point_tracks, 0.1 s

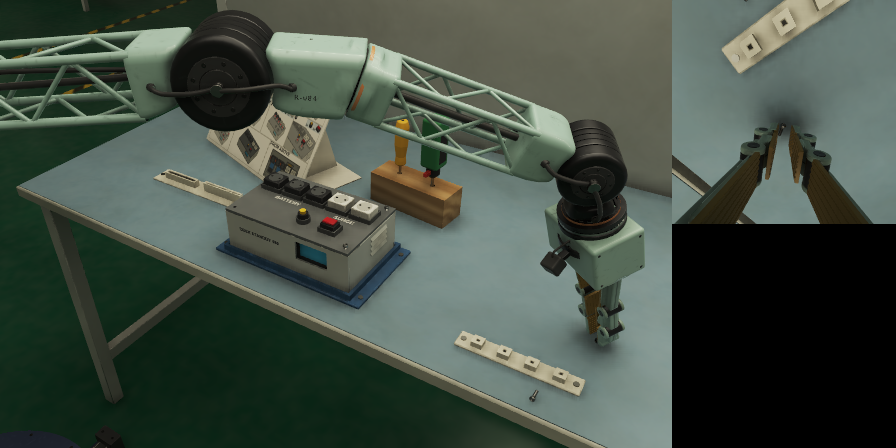R 432 165 1028, 31 72 61, -30 -54 79, 18. Base. Camera 759, -2 -83 -56
0: (596.1, 275.1, 0.954)
1: (608.1, 332.7, 1.013)
2: (593.3, 317.2, 1.043)
base: (0.000, 0.000, 0.000)

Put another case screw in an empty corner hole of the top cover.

0: (595.2, 278.6, 0.958)
1: (607.3, 335.9, 1.017)
2: (592.5, 320.3, 1.047)
